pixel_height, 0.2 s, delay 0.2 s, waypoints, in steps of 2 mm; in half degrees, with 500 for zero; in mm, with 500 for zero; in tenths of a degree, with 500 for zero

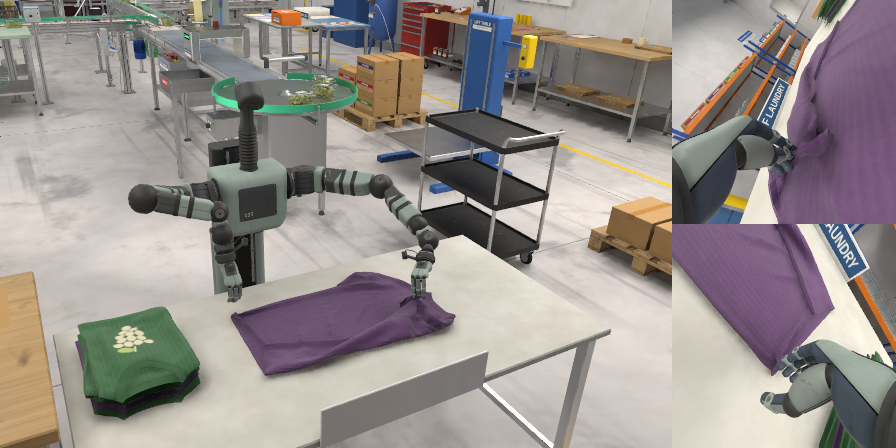R -310 1049 1666, -17 95 26, 49 31 -82, 34, tips 13 16 104, 17 62 105, 3 63 105, -10 63 103. L 291 1065 1697, -1 92 -39, 36 37 86, 0, tips 11 -44 103, 19 -47 107, 4 -31 101, -11 -38 102. Base. Camera 1925, 1 43 90, 100 -2 0

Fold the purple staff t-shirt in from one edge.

R232292438500500500501t500500500i500501500m500500500r500500500 L416294430500501500500t506472484i497523489m500503499r500499500 B501500500
